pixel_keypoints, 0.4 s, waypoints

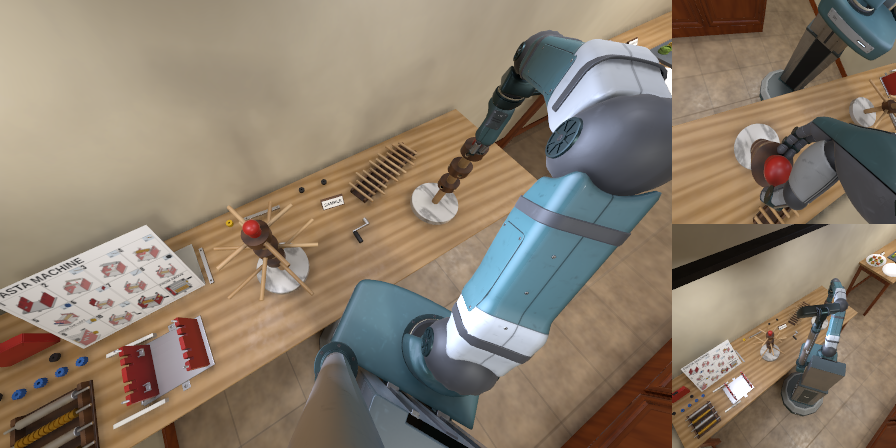R 429 -251 674, 33 -12 94, -44 86 26, 50, tips 15 14 125, 24 79 125, 7 79 125. Base. Camera 1737, 0 -43 -90

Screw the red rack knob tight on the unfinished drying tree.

R658353499651355501639385497t500506500i500495500m500496500 B500500500
